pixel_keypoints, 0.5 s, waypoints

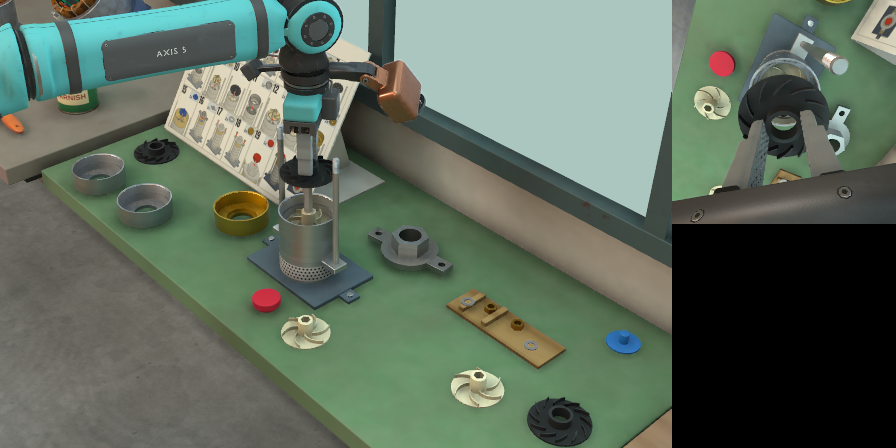R -41 -94 1501, 0 82 57, 16 -56 81, 31. Camera 1779, 0 -82 -57

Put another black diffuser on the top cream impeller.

R470322513469440514474417510
